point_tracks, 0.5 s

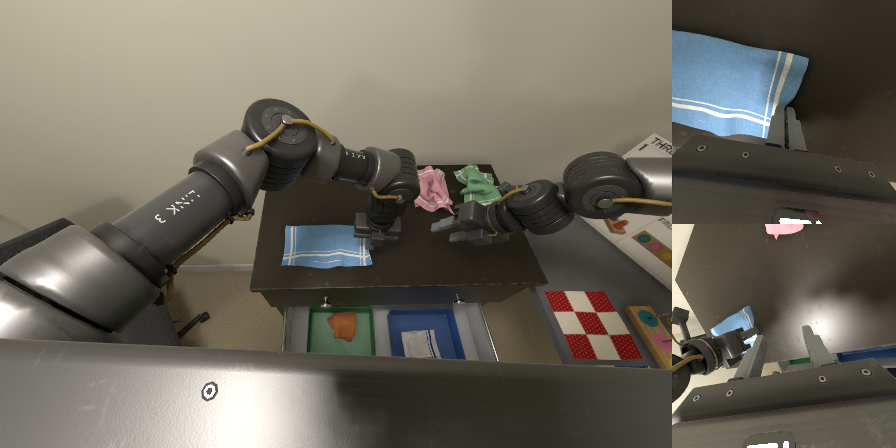R 268 20 629, -41 23 88, 87 41 29, 51. L 95 59 729, -7 54 84, 100 9 3, 2. Base. Camera 1050, 0 -54 -84
0: (490.9, 219.1, 0.523)
1: (433.7, 225.4, 0.619)
2: (455.1, 237.0, 0.639)
10: (377.6, 220.8, 0.628)
11: (372.6, 244.2, 0.729)
12: (364.8, 243.5, 0.728)
base: (0.000, 0.000, 0.000)

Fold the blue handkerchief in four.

0: (490.7, 218.9, 0.523)
1: (433.5, 225.3, 0.619)
2: (455.0, 236.8, 0.639)
10: (374.4, 215.6, 0.608)
11: (369.3, 240.6, 0.709)
12: (362.1, 240.1, 0.708)
